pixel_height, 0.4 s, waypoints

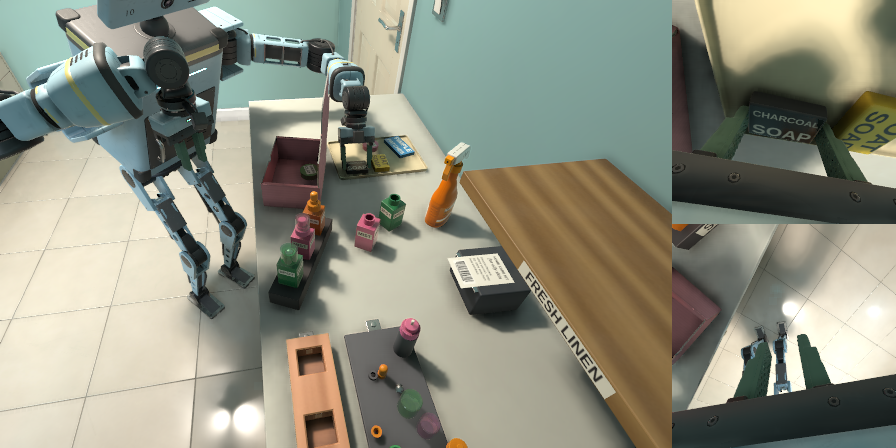R -288 478 646, 0 100 0, -56 0 -83, 30. L 99 711 966, 7 91 -41, 99 -1 16, 72. Base. Camera 735, 3 72 70, 100 -4 0

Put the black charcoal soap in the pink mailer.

R193159257 L356143076520482524491 B500500500
